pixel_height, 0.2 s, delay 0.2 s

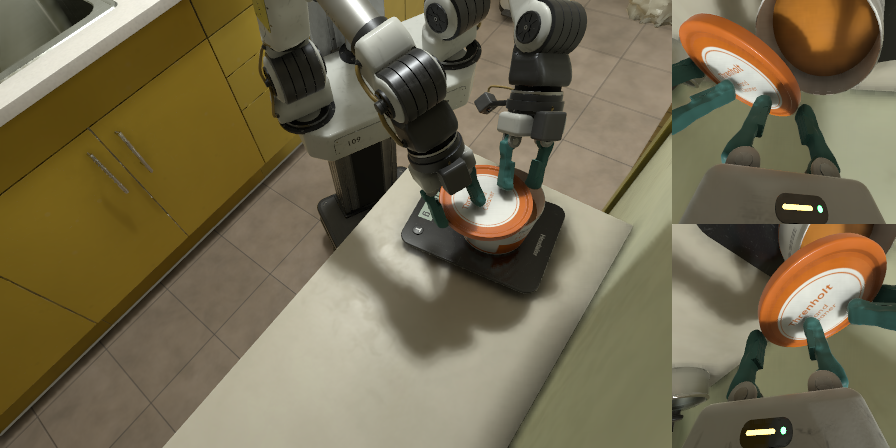R 98 494 320, 32 91 -26, 89 -20 41, 43. L 190 494 358, -14 79 -60, 95 28 15, 28. Camera 674, -13 84 52, 99 15 0

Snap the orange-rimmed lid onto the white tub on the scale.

R485185177501495499499 L541157177500496501499
